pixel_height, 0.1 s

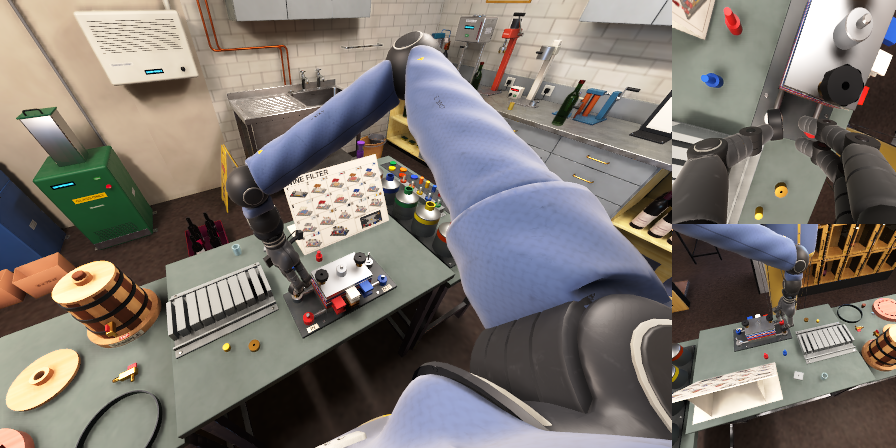R -129 649 450, 18 98 -1, 70 -13 -70, 30, tips 0 -26 176, 15 28 178, -15 26 178. Base. Camera 777, 0 67 74, 100 0 0

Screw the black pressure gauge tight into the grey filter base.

R293278124497476500476t500515495i500486496m500486496 B500500500
